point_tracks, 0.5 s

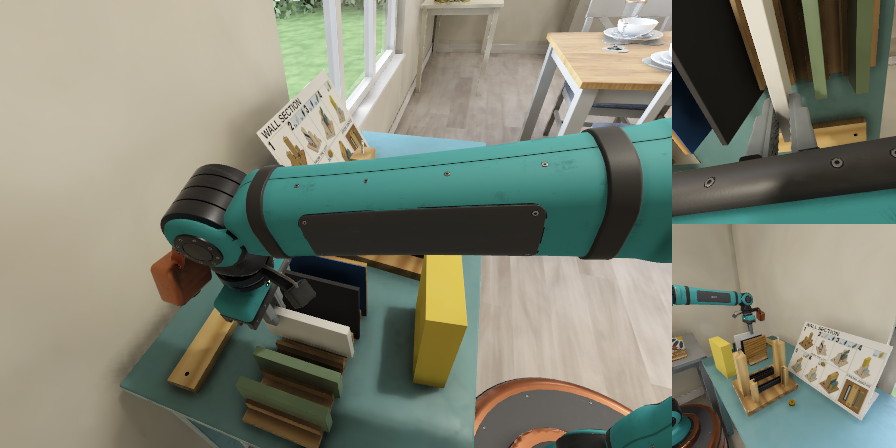R -95 136 503, 12 64 76, -32 75 -58, 12. Camera 581, -7 -74 -67
0: (248.9, 269.2, 0.412)
1: (277.9, 301.8, 0.512)
2: (269.0, 320.4, 0.494)

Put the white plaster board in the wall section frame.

0: (254.9, 251.6, 0.418)
1: (276.3, 299.4, 0.506)
2: (270.3, 310.2, 0.492)
